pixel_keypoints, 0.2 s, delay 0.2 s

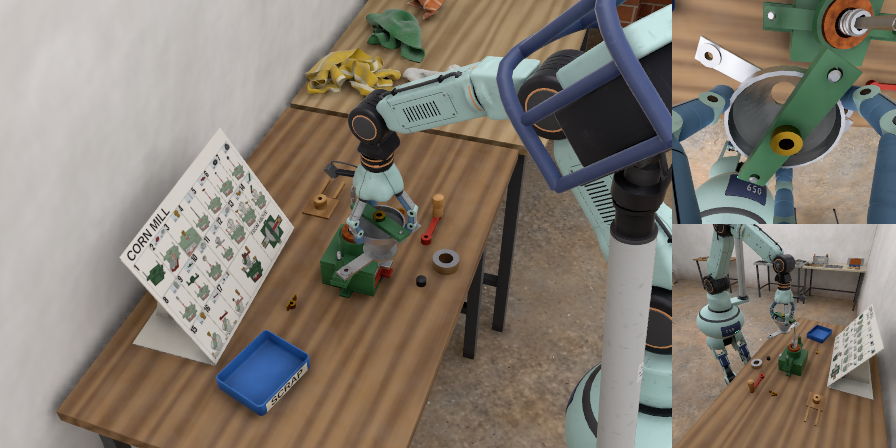R 84 -1 1545, 6 73 68, 73 -50 46, 91, tips 0 -54 146, 46 27 146, -46 27 147. Base. Camera 2075, -6 -74 -67

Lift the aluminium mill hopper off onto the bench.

R546500511530585514566550506t500544487i444467471m556470471
